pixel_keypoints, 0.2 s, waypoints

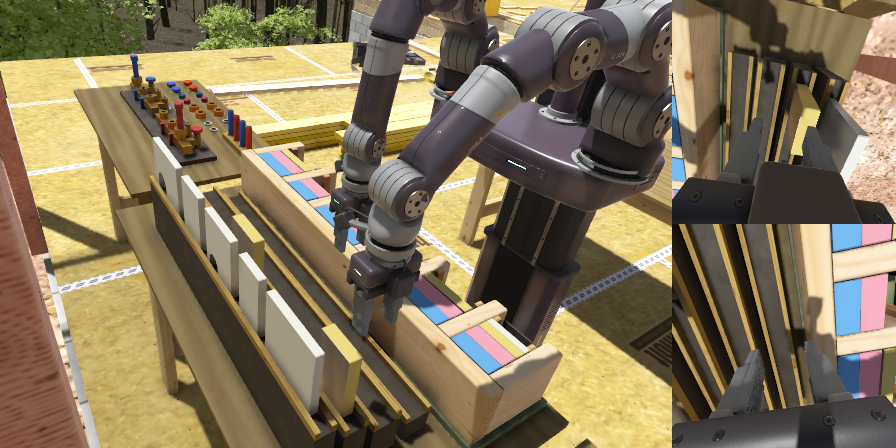R 32 35 1017, -9 83 55, 84 -23 50, 45. L 59 143 743, -10 83 55, -83 23 -50, 45. Base. Camera 841, 10 -83 -55

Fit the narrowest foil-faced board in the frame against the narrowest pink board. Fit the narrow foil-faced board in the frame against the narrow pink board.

R472421484454504486482493487 L521542507493646505527627505 B500500500
